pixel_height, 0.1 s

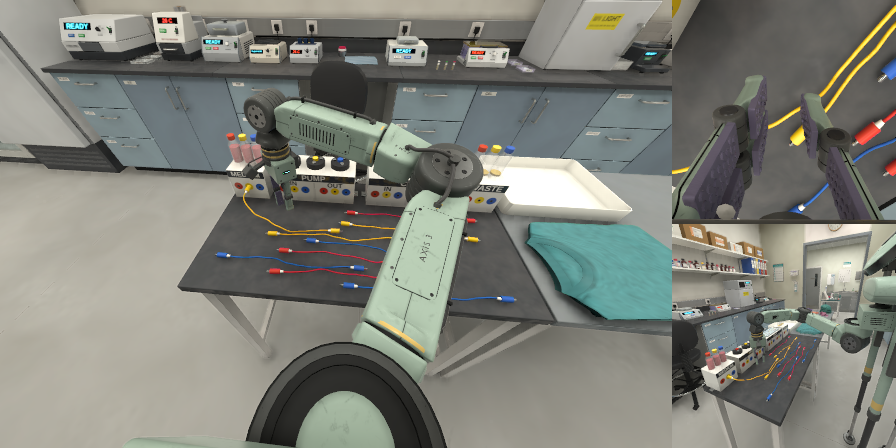R -141 425 483, 0 100 1, 57 1 -82, 24. Base. Head 5 47. Camera 510, 0 73 68, 100 0 0

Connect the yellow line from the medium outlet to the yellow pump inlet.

R298204085499519499500 B500500500
